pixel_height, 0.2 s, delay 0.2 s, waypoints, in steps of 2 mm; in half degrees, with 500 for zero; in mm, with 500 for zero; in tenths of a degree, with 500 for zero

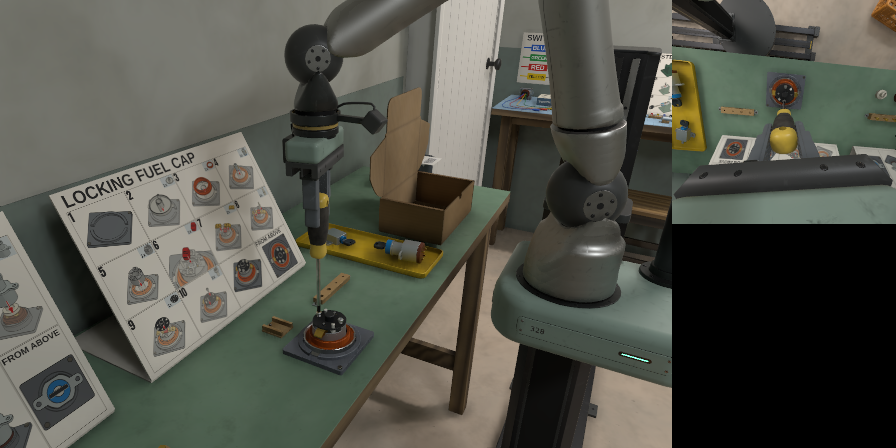R -25 301 718, 1 100 -1, -32 0 -95, 31. Base. Camera 1327, 0 40 91, 100 -1 0

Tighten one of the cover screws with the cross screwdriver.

R317213513501603500469 B500500500
